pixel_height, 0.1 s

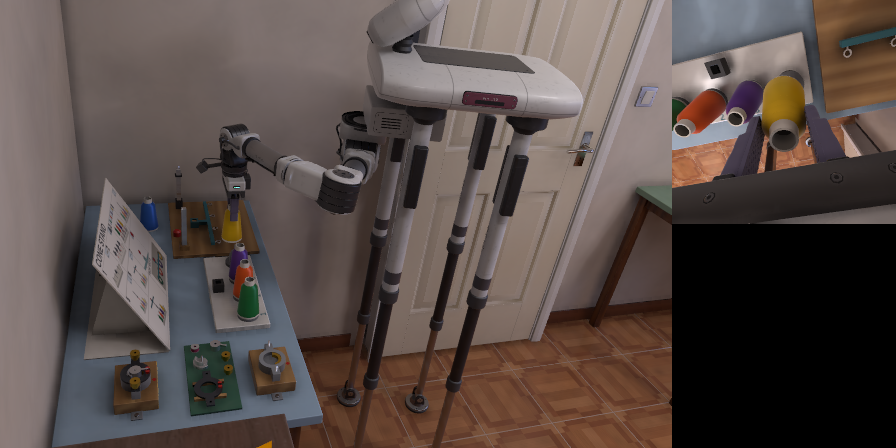R -201 803 1442, 0 100 0, -29 0 96, 43. Base. Camera 998, 5 49 87, 99 -11 0

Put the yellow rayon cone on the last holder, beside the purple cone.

R235214182501500500494 B500500500
